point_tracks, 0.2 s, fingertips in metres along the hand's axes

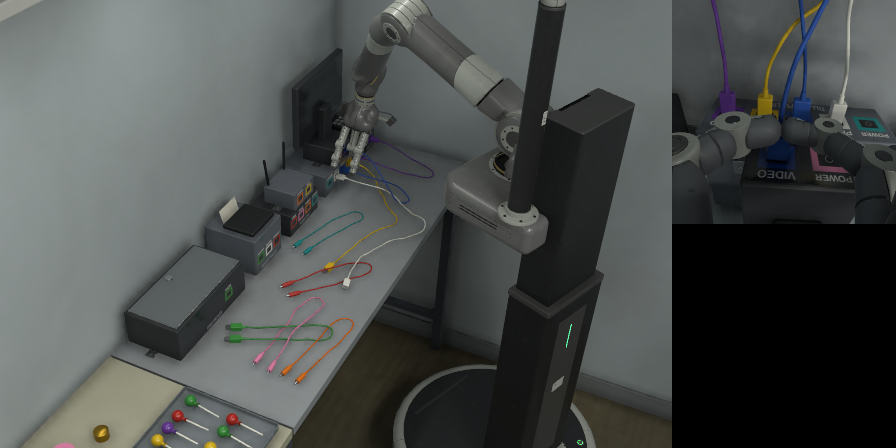R 65 -222 2683, -10 77 63, -41 55 -73, 0, tips 0 -15 158, 30 107 170, 0 7 160, -30 108 169. Base. Camera 1523, 1 -80 -60
0: (361.2, 116.6, 2.607)
1: (357.8, 148.4, 2.691)
2: (355.2, 151.6, 2.676)
3 thumb: (0.000, -0.015, 0.158)
4 index: (0.030, 0.107, 0.170)
5 middle: (0.000, 0.007, 0.160)
6 ring: (-0.030, 0.108, 0.169)
base: (0.000, 0.000, 0.000)

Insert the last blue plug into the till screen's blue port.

0: (360.9, 116.3, 2.607)
1: (357.5, 148.1, 2.690)
2: (355.0, 151.3, 2.675)
3 thumb: (0.000, -0.014, 0.157)
4 index: (0.030, 0.116, 0.164)
5 middle: (0.000, 0.009, 0.159)
6 ring: (-0.030, 0.116, 0.164)
